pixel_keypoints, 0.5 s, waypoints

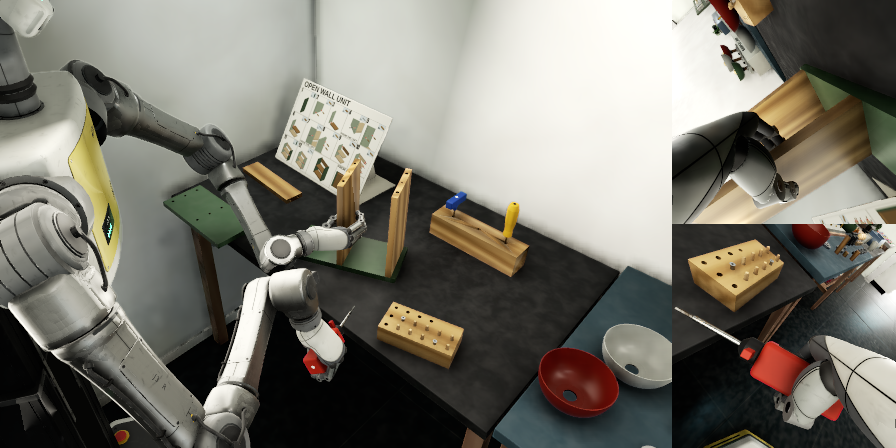R -40 311 1166, -27 66 70, 83 52 -17, 0, tips 17 40 129, 23 58 132, 6 49 131, -11 57 130. L 32 -10 1396, 35 -57 74, -94 -21 28, 37, tips 14 -23 134, 25 -76 135, 6 -77 135, -12 -77 131. Base. Camera 1736, 0 -79 -61

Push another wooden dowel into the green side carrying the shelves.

R496665499478702499485709499t500522493i498487495m500499500r499498500 L489545472497500473514506474t500499500i500500500m500500500r500500500 B500500500
